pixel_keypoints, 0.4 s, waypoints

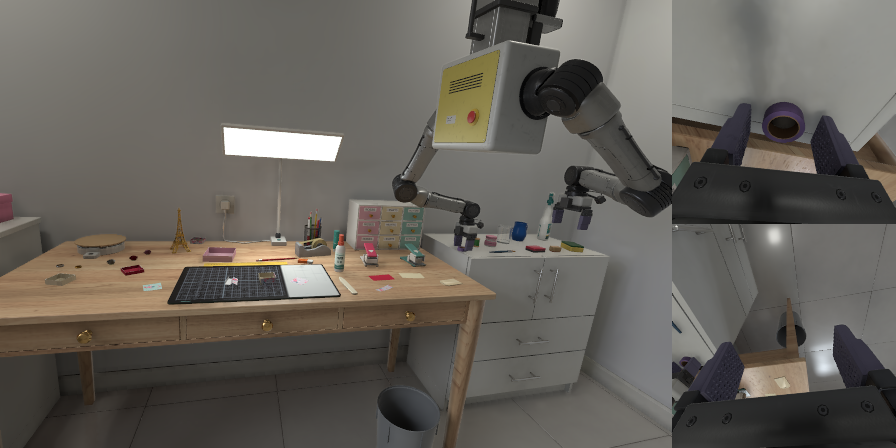R 863 -3 1246, -7 97 22, 26 23 -94, 94. L 592 101 1569, -8 97 23, 33 24 -91, 64. Base. Camera 1221, 7 -97 -22

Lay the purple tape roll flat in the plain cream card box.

L629493499629534508621528492
